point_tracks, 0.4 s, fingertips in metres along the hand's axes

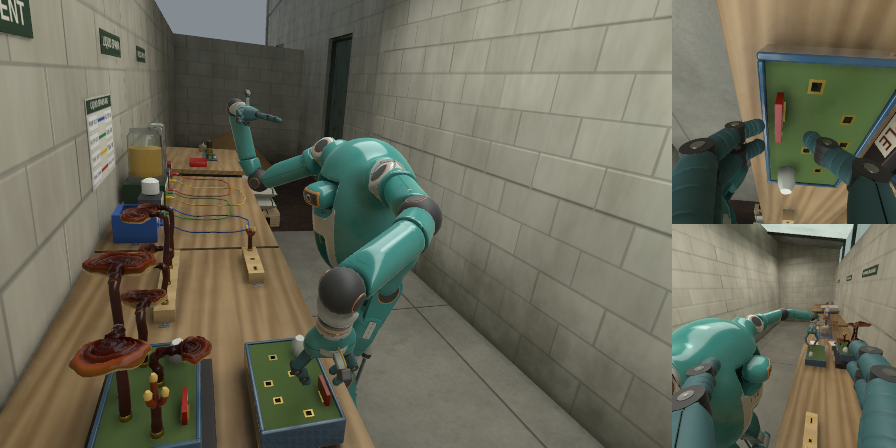R -269 -368 1430, 54 38 -75, -83 8 -55, 126, tips 0 -75 146, 12 74 147, -12 74 147. L -27 285 762, -16 78 60, -95 4 -30, 38, tips 0 28 146, 12 -28 147, -12 -27 147. Base. Camera 616, 10 -94 -31
0: (245.8, 112.0, 1.521)
1: (277.3, 119.3, 1.471)
2: (238.4, 116.8, 1.390)
3 thumb: (0.000, -0.075, 0.146)
4 index: (0.012, 0.074, 0.147)
5 middle: (-0.012, 0.074, 0.147)
10: (329.9, 335.6, 0.690)
11: (305.2, 377.6, 0.753)
12: (335.2, 372.7, 0.771)
13 thumb: (0.000, 0.028, 0.146)
14 index: (0.012, -0.028, 0.147)
15 middle: (-0.012, -0.027, 0.147)
base: (0.000, 0.000, 0.000)

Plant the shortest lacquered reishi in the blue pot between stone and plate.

0: (245.7, 112.0, 1.521)
1: (277.3, 119.3, 1.471)
2: (238.4, 116.8, 1.390)
10: (303.2, 300.8, 0.738)
11: (281.5, 347.5, 0.792)
12: (309.4, 340.6, 0.817)
14 index: (0.012, -0.027, 0.147)
